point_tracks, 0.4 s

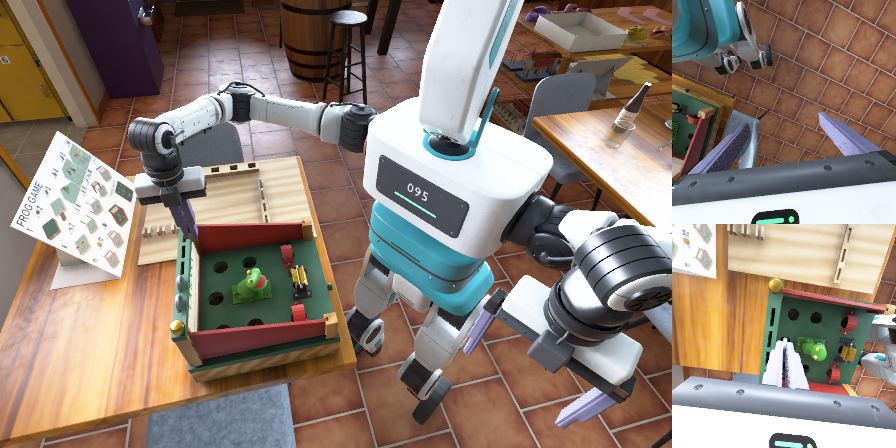R -339 18 866, -1 68 73, 97 -16 17, 6. L 252 216 521, -2 69 73, 71 52 -47, 128. Base. Camera 939, 2 -69 -73
0: (173.9, 192.3, 0.778)
1: (183.6, 231.5, 0.864)
2: (195.2, 229.7, 0.868)
10: (553.9, 338.1, 0.433)
11: (568.5, 418.4, 0.486)
12: (468.7, 342.1, 0.555)
base: (0.000, 0.000, 0.000)

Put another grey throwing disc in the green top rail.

0: (158.4, 217.5, 0.749)
1: (171.0, 255.4, 0.835)
2: (180.4, 253.9, 0.838)
10: (554.2, 337.8, 0.433)
11: (568.7, 418.2, 0.485)
12: (468.8, 341.8, 0.555)
